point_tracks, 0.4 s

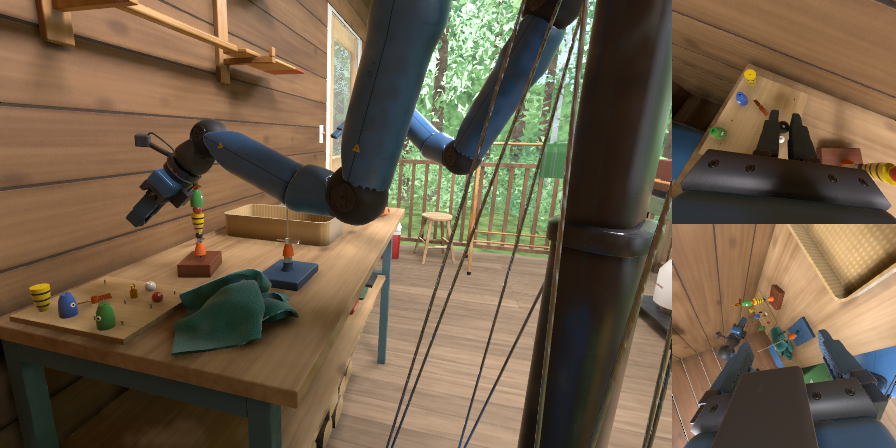R 24 -226 1109, -70 68 -22, 45 67 59, 94. L -399 -14 748, -72 66 21, 7 -23 97, 17. Base. Camera 348, 2 -97 -24
0: (370.2, 123.3, 1.135)
1: (334.4, 132.5, 1.075)
2: (351.2, 162.3, 1.142)
10: (175.7, 175.4, 0.723)
11: (143.5, 214.0, 0.766)
12: (132.8, 217.9, 0.730)
base: (0.000, 0.000, 0.000)

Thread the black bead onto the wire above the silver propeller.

10: (225.1, 158.3, 0.739)
11: (192.1, 197.3, 0.784)
12: (184.9, 199.7, 0.756)
